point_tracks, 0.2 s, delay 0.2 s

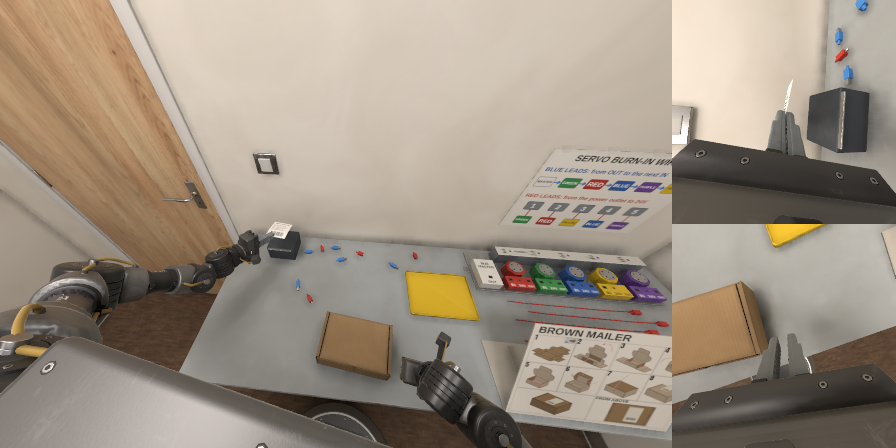R 217 383 597, 10 40 91, 97 18 -18, 12. L -254 46 871, 57 -39 72, -15 82 56, 0. Base. Camera 1641, 0 -70 -71
0: (429.2, 377.2, 0.487)
1: (410.2, 365.2, 0.599)
2: (422.5, 368.7, 0.594)
10: (242.9, 249.5, 0.784)
11: (269.8, 236.9, 0.876)
12: (269.7, 232.8, 0.865)
base: (0.000, 0.000, 0.000)

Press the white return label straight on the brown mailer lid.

0: (429.4, 377.5, 0.487)
1: (410.3, 365.4, 0.599)
2: (422.7, 368.9, 0.593)
10: (255.7, 273.7, 0.724)
11: (284.0, 256.7, 0.811)
12: (283.8, 252.6, 0.799)
